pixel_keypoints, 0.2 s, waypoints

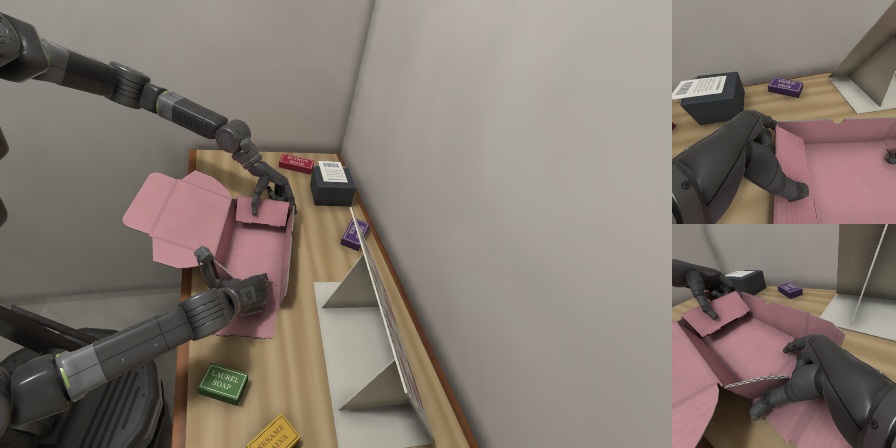R -220 142 846, -43 9 90, 89 -16 44, 67, tips 34 -9 118, 22 102 125, 6 44 74, -10 41 66, -20 39 59. L -169 -37 996, -3 99 15, -93 3 -37, 65, tips 20 7 123, 14 -104 124, 6 -44 74, -10 -40 66, -21 -39 60. Base. Camera 716, 19 -74 -65

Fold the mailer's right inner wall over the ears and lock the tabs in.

R417600512387601509420590508t500499499i496498500m500500500r501500500l500500501 L436417487423482504449481493t490497500i505506503m500500502r500501500l501500500 B500500500
